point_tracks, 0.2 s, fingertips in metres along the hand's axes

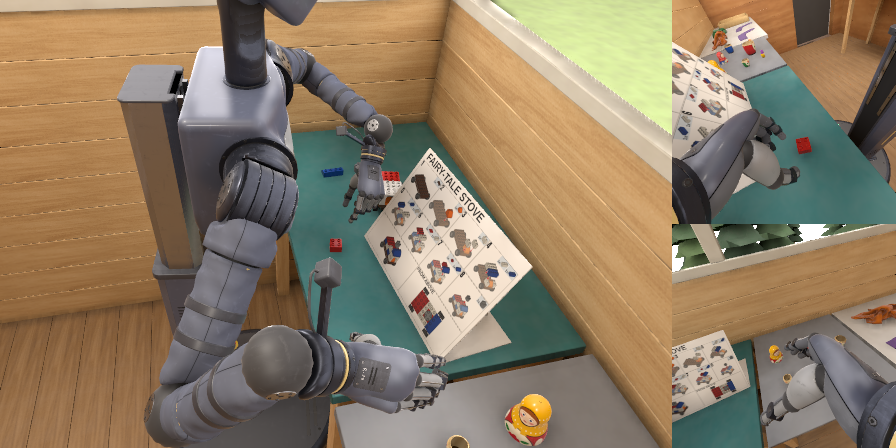R 82 174 683, 21 9 97, 94 27 -22, 96, tips 15 -12 123, 21 106 124, 4 106 125, -13 107 122, -28 104 102. L 35 -35 1309, -43 73 54, -22 -66 72, 31, tips 15 -15 124, 15 -78 126, 6 -44 74, -10 -40 66, -21 -39 60. Base. Camera 1723, 5 -74 -67
0: (386.1, 367.5, 0.566)
1: (355.1, 337.3, 0.696)
2: (437.6, 365.3, 0.670)
3 thumb: (0.015, -0.012, 0.123)
4 index: (0.021, 0.106, 0.124)
5 middle: (0.004, 0.106, 0.125)
6 ring: (-0.013, 0.107, 0.122)
7 little: (-0.028, 0.104, 0.102)
10: (369.9, 173.6, 1.245)
11: (346.0, 203.3, 1.328)
12: (350.7, 215.9, 1.291)
13 thumb: (0.015, -0.015, 0.124)
14 index: (0.015, -0.078, 0.126)
15 middle: (0.006, -0.044, 0.074)
16 ring: (-0.010, -0.040, 0.066)
17 little: (-0.021, -0.039, 0.060)
base: (0.000, 0.000, 0.000)

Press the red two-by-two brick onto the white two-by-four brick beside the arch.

0: (386.1, 367.4, 0.566)
1: (355.1, 337.2, 0.695)
2: (437.6, 365.2, 0.669)
10: (365.5, 185.4, 1.230)
11: (343.2, 213.3, 1.319)
12: (345.4, 226.5, 1.281)
14 index: (0.015, -0.079, 0.126)
